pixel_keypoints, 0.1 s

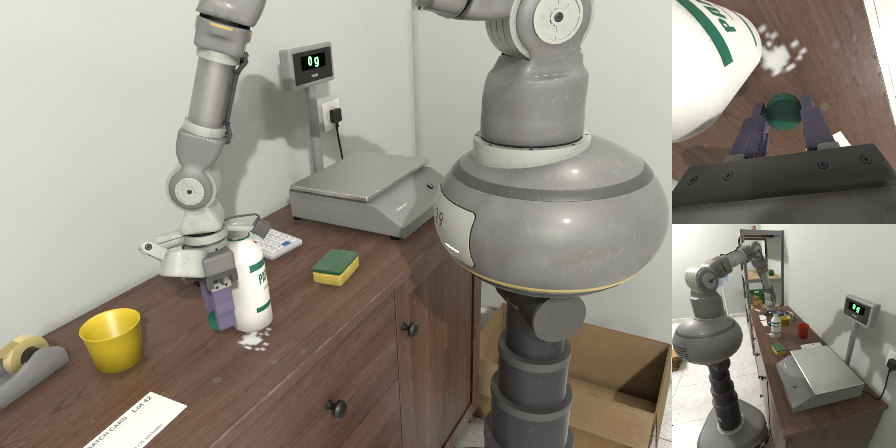R -186 145 853, 9 92 39, 54 29 -79, 38. Camera 525, -9 -92 -39

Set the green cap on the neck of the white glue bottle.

R365482472376584455382590492
